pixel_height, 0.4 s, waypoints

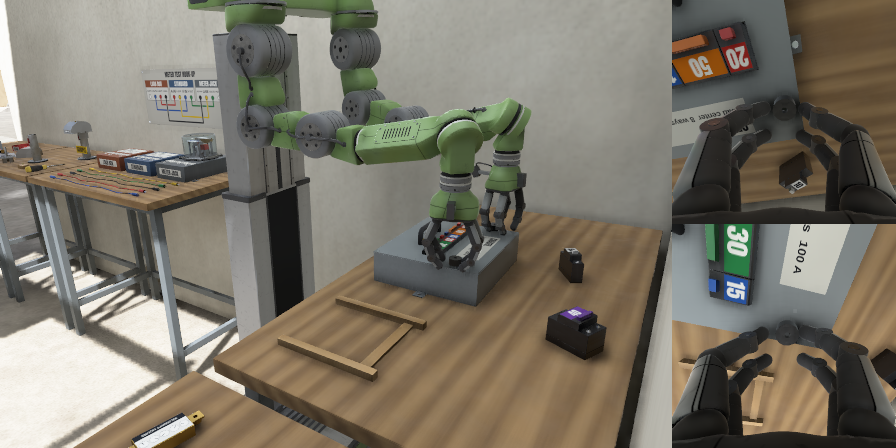R 221 395 909, 0 100 0, 93 0 -36, 32, tips 18 -24 146, 18 24 147, -18 23 146, -18 -23 146. L 384 395 1109, 0 100 0, 75 0 66, 30, tips 19 23 147, 18 -23 147, -18 -23 147, -18 23 146. Base. Camera 485, -1 32 95, 100 4 0

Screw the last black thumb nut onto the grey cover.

R459259091499396500500i500499500m500501500r500500500 L501222091500395500501t500500500i500500500m500500500r500500500 B500500500
